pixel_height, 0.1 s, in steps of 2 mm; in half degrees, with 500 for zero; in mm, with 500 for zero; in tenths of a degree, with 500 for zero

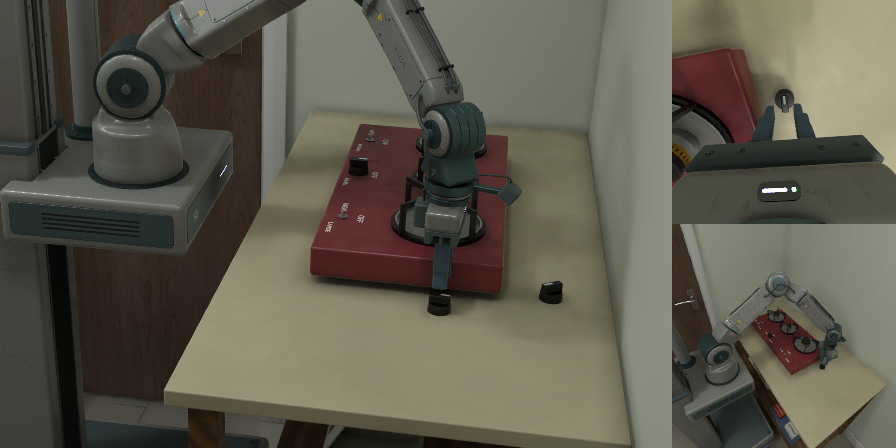R 179 749 1434, 0 100 0, -22 0 -97, 27. Base. Camera 1627, 1 42 91, 100 -3 0

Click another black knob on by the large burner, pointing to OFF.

R440285430500501500500 B500500500
